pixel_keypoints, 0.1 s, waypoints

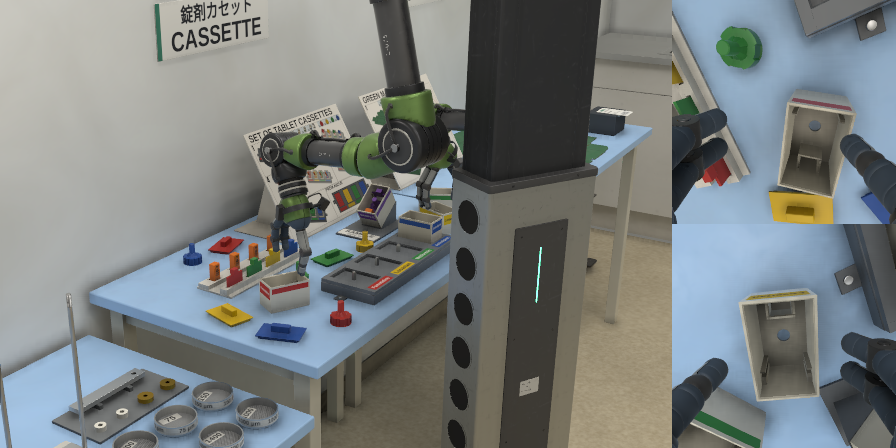R 270 -66 2406, 0 94 34, -80 20 -56, 82, tips 0 -50 146, 12 49 147, -12 49 147. L -97 70 1998, -9 85 51, 48 49 -73, 82, tips 0 50 146, 12 -49 147, -12 -49 147. Base. Camera 860, 0 -94 -35

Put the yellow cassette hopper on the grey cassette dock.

R604394500617455501586466499t500500500i500500500m500500500 L451492489459585486437547490t500500500i500500500m500500500 B500501500
